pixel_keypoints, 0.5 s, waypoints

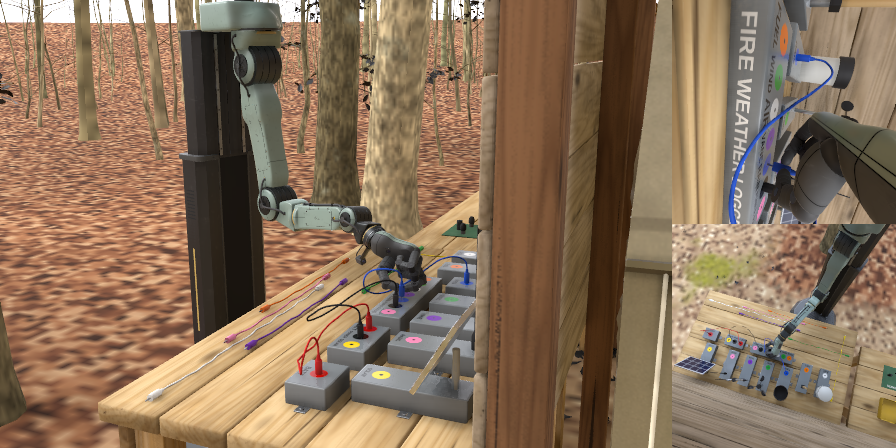R 162 160 1747, -6 69 -72, 100 -1 -9, 1, tips 22 40 129, 25 67 131, 8 54 75, -13 51 67. Base. Camera 625, -2 -97 -23

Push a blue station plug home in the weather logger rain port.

R562541495563600501568599501t501512494i502488492m500500502r500499501 B500500500
